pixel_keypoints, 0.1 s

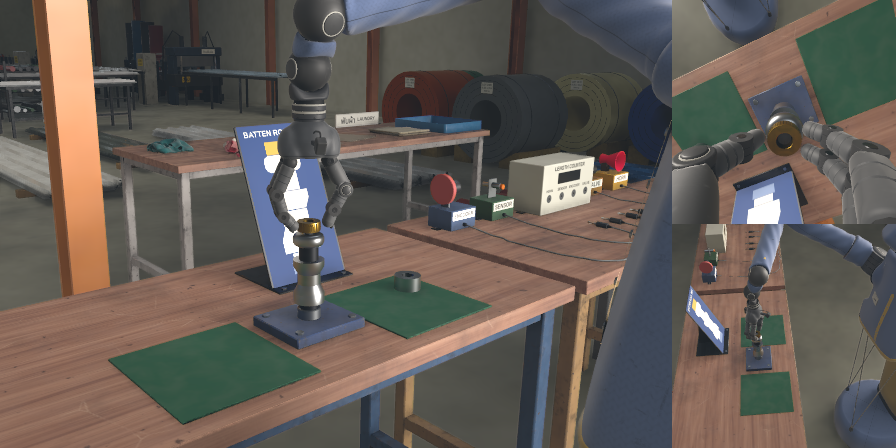R -49 -11 1229, -1 97 25, -97 5 -23, 46, tips 0 -36 176, 15 32 178, -15 33 178. Base. Camera 508, 1 -97 -25

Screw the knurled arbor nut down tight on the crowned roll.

R472391500488485511456492489t500500500i500501500m500500500 B500500500
